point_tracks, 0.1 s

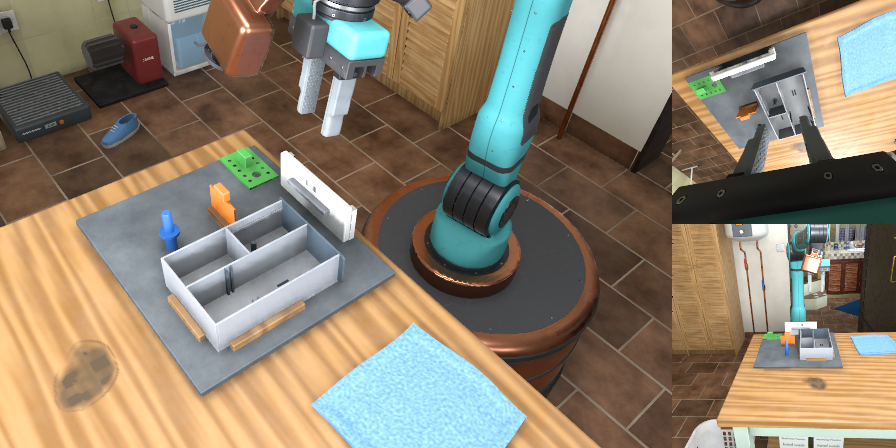R -19 -125 700, -21 76 61, 56 61 -56, 40. Camera 659, 6 -71 -70
0: (341.2, 9.5, 0.626)
1: (304.4, 99.5, 0.716)
2: (333.3, 126.3, 0.683)

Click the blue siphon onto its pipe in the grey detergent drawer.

0: (293.6, 36.5, 0.655)
1: (256.3, 120.3, 0.739)
2: (282.3, 147.3, 0.706)
